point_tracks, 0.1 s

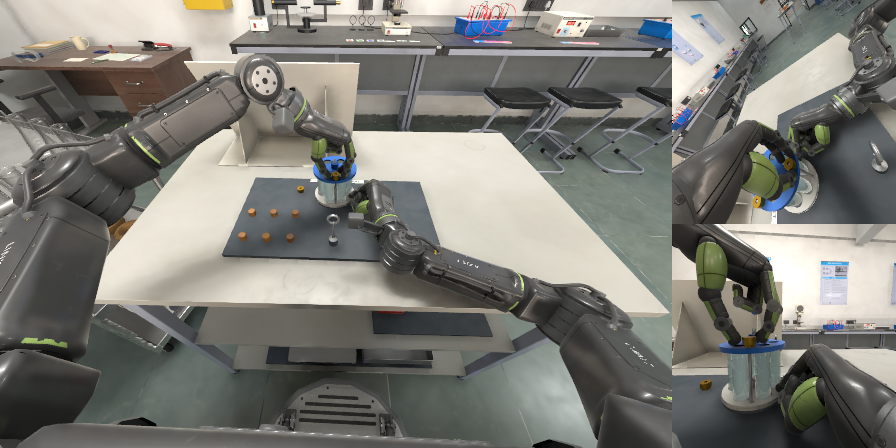R 43 -70 597, -52 -9 85, 35 -93 11, 0, tips 21 44 81, 17 49 125, 6 43 74, -10 41 66, -22 39 60. L -2 -116 520, 7 65 75, -96 26 -13, 18, tips 15 -31 124, 25 -64 126, 6 -63 125, -10 -41 57, -22 -41 51. Base. Head 2 48. Camera 1271, 0 -67 -74
0: (384.8, 195.1, 0.495)
1: (350.5, 199.2, 0.596)
2: (353.2, 192.0, 0.598)
3: (0.021, 0.044, 0.081)
4: (0.017, 0.049, 0.125)
5: (0.006, 0.043, 0.074)
6: (-0.010, 0.041, 0.066)
7: (-0.022, 0.039, 0.060)
10: (328.8, 116.8, 0.430)
11: (325.7, 172.6, 0.518)
12: (342.1, 168.7, 0.523)
13: (0.015, -0.031, 0.124)
14: (0.025, -0.064, 0.126)
15: (0.006, -0.063, 0.125)
16: (-0.010, -0.041, 0.057)
17: (-0.022, -0.041, 0.051)
base: (0.000, 0.000, 0.000)
head: (0.041, 0.838)

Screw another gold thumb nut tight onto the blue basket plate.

0: (384.0, 196.3, 0.500)
1: (350.1, 200.7, 0.601)
2: (352.8, 193.5, 0.604)
3: (0.021, 0.045, 0.080)
4: (0.016, 0.053, 0.125)
6: (-0.010, 0.040, 0.066)
7: (-0.022, 0.039, 0.061)
10: (330.7, 117.2, 0.429)
11: (327.9, 174.3, 0.514)
12: (342.0, 166.5, 0.528)
13: (0.015, -0.030, 0.124)
14: (0.024, -0.064, 0.126)
15: (0.006, -0.065, 0.125)
16: (-0.010, -0.041, 0.062)
17: (-0.021, -0.040, 0.055)
